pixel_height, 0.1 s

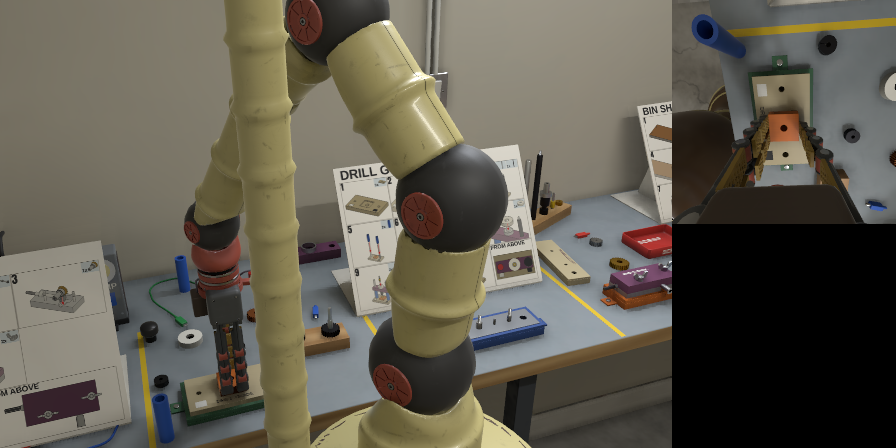R -196 714 895, 1 100 -1, -30 1 95, 43. Base. Camera 765, -1 44 90, 100 3 0

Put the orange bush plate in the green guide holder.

R230371052500500500490 B500500500
